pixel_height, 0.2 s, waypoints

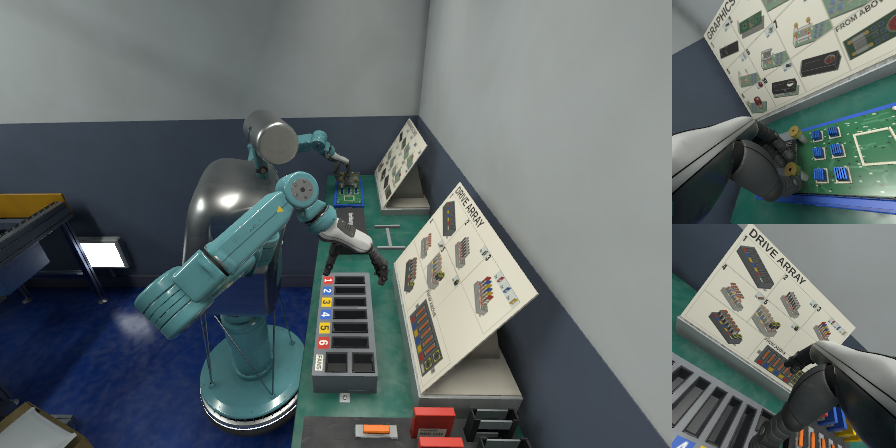R 25 460 558, 0 100 0, 98 0 -19, 96, tips 15 -12 123, 21 106 124, 4 106 125. L 10 634 1470, -1 100 -1, -85 -1 -52, 23, tips 16 -28 125, 24 -66 126, 7 -66 125. Base. Camera 701, -1 52 86, 100 3 0

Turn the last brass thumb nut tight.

R353272241500500500500t500500500i500500500 L341177067500440500499t500500500i500500500m500500500 B500500500
